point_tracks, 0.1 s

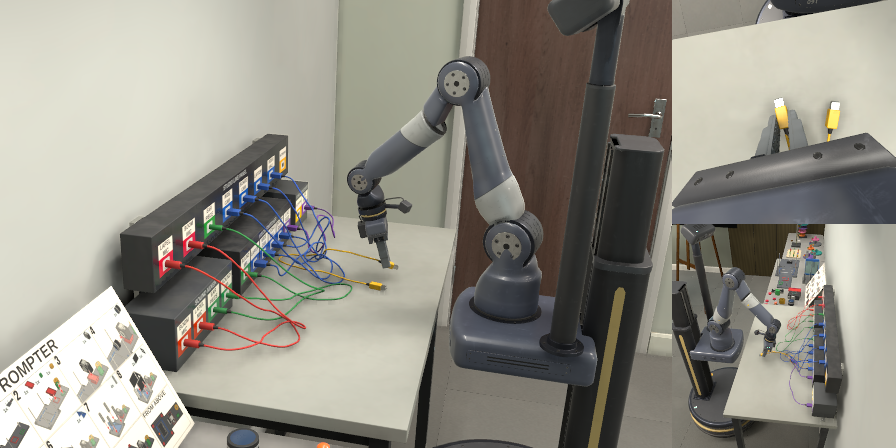R 124 93 1859, 25 92 31, -7 33 -94, 14. Base. Camera 758, 3 -94 -34
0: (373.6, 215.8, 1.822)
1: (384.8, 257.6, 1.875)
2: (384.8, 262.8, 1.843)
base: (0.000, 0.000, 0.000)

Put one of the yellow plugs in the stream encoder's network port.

0: (379.0, 205.9, 1.844)
1: (386.8, 247.8, 1.898)
2: (388.8, 250.7, 1.879)
